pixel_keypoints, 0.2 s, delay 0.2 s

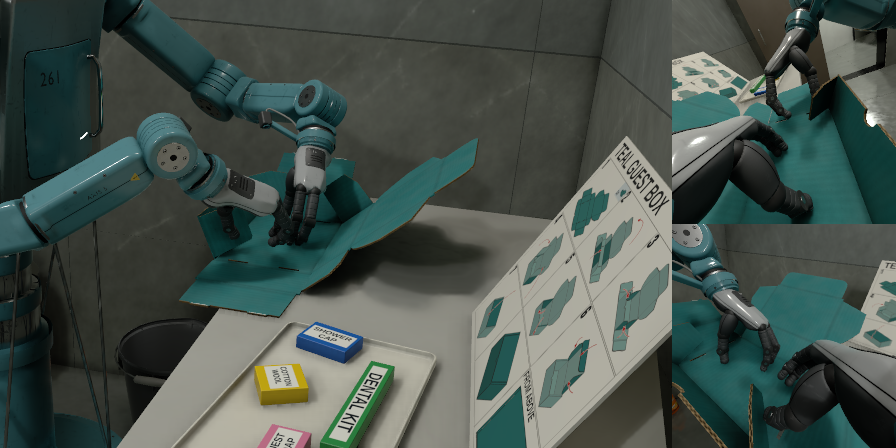R -123 13 1154, -6 61 79, 100 5 3, 42, tips 14 18 124, 21 75 125, 4 76 125. L -75 8 1251, -32 92 24, -25 -33 91, 66, tips 17 -4 124, 21 -86 125, 6 -84 123. Camera 456, 7 -94 -34

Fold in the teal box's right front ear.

R415433521396512516434516516t502501501i500500500m500500500 L475419508446507506456534510t499497501i500499500m499497501
